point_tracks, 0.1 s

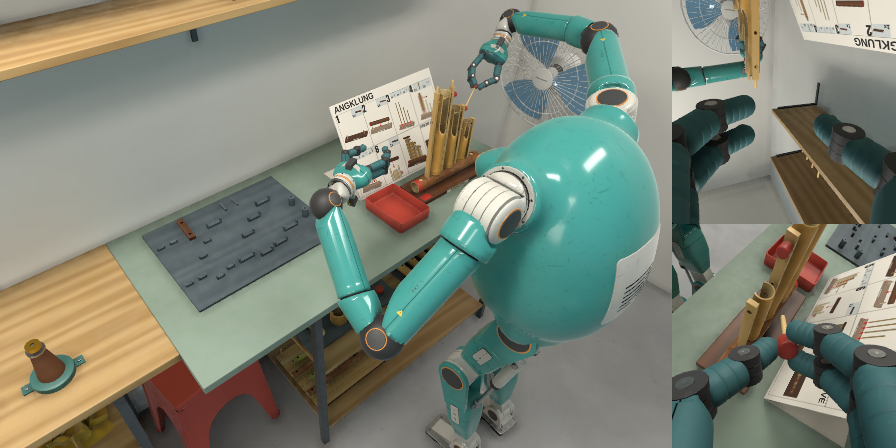R 443 -439 1534, -48 87 -9, -88 -48 5, 5, tips 0 -12 145, 12 10 147, -12 10 146. L 91 -177 1210, 48 -58 66, -88 -30 37, 40, tips 0 29 145, 12 -28 147, -12 -28 147. Base. Camera 961, -2 -75 -66
0: (494.0, 50.3, 1.545)
1: (480.1, 84.5, 1.534)
2: (473.2, 80.8, 1.535)
3: (0.000, -0.012, 0.145)
4: (0.012, 0.010, 0.147)
5: (-0.012, 0.010, 0.146)
10: (349.5, 176.2, 1.131)
11: (360.8, 148.1, 1.221)
12: (382.9, 154.0, 1.199)
13: (0.000, 0.029, 0.145)
14: (0.012, -0.028, 0.147)
15: (-0.012, -0.028, 0.147)
base: (0.000, 0.000, 0.000)

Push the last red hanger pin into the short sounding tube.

0: (497.9, 55.5, 1.564)
1: (481.8, 86.2, 1.543)
2: (476.2, 83.1, 1.546)
3: (0.000, -0.009, 0.144)
4: (0.012, 0.007, 0.146)
5: (-0.012, 0.006, 0.146)
10: (349.4, 176.2, 1.131)
11: (360.7, 148.0, 1.221)
12: (383.0, 154.1, 1.199)
13: (0.000, 0.030, 0.145)
